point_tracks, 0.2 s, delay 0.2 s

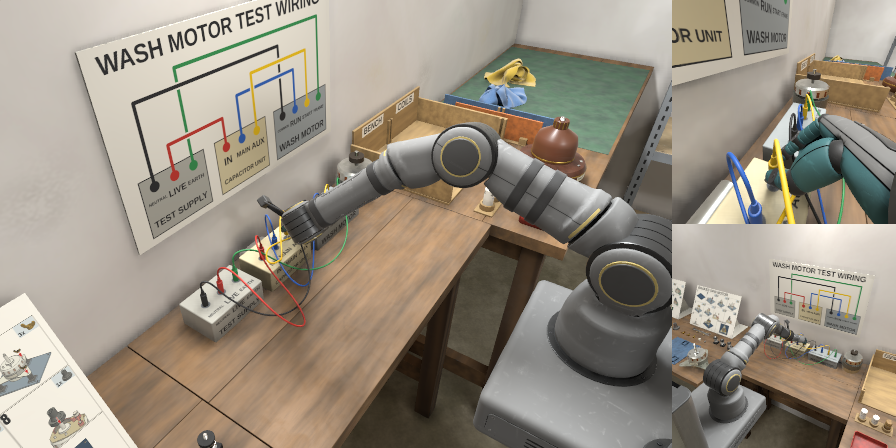R -106 4 1087, -53 37 76, 57 -51 65, 2, tips 13 29 105, 14 49 106, 5 37 56. Base. Camera 742, 0 -80 -60
0: (314.0, 202.7, 0.995)
1: (283.6, 227.4, 1.079)
2: (289.9, 222.3, 1.094)
3: (0.013, 0.029, 0.105)
4: (0.014, 0.049, 0.106)
5: (0.005, 0.037, 0.056)
base: (0.000, 0.000, 0.000)

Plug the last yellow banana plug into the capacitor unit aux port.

0: (314.0, 202.9, 0.996)
1: (283.1, 228.1, 1.078)
2: (290.5, 222.0, 1.095)
3: (0.013, 0.025, 0.105)
4: (0.013, 0.053, 0.106)
5: (0.005, 0.038, 0.059)
